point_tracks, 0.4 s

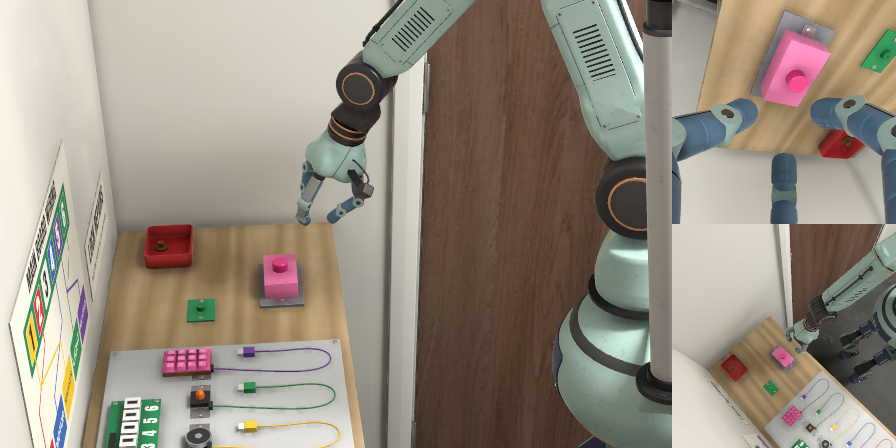R -31 -22 1756, -30 74 60, -95 -28 -14, 39, tips 0 -27 146, 24 14 147, -24 14 146. Base. Camera 1050, -1 -86 -52
0: (338.5, 149.3, 1.684)
1: (333.0, 214.3, 1.760)
2: (297.0, 203.8, 1.752)
3: (0.000, -0.027, 0.146)
4: (0.024, 0.014, 0.147)
5: (-0.024, 0.014, 0.146)
base: (0.000, 0.000, 0.000)

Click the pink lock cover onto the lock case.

done
